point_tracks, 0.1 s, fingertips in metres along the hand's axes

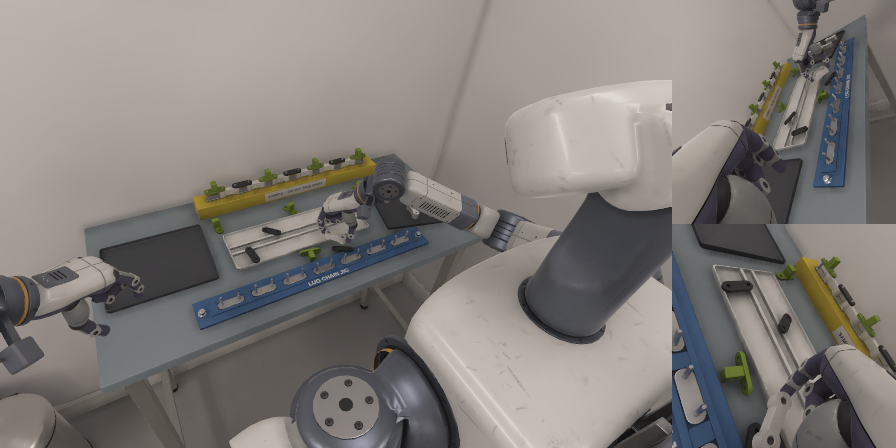R -1 23 948, -7 74 67, -92 -32 25, 36, tips 15 11 124, 15 79 125, 7 45 62, -10 43 55, -22 42 51. L -333 133 578, 5 58 82, -51 72 -47, 34, tips 15 -13 124, 15 -80 125, 7 -43 74, -10 -40 66, -22 -39 60. Base. Camera 712, 8 -74 -67
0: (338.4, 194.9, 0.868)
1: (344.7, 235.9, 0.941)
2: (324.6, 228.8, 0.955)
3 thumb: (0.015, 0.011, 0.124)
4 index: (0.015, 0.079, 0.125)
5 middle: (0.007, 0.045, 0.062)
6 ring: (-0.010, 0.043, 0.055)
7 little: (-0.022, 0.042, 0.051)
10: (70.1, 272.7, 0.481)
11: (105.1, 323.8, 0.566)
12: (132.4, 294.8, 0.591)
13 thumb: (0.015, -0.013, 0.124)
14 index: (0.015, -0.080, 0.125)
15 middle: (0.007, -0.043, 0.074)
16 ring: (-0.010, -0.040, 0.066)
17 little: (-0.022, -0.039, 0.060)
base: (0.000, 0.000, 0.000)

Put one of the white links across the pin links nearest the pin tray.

0: (319.4, 202.3, 0.834)
1: (325.0, 242.0, 0.913)
2: (308.7, 239.1, 0.916)
3 thumb: (0.016, 0.020, 0.124)
4 index: (0.016, 0.070, 0.125)
6 ring: (-0.011, 0.043, 0.055)
7 little: (-0.022, 0.042, 0.050)
10: (69.6, 273.0, 0.480)
11: (104.7, 324.2, 0.565)
12: (132.2, 294.9, 0.591)
13 thumb: (0.014, -0.012, 0.124)
14 index: (0.015, -0.081, 0.125)
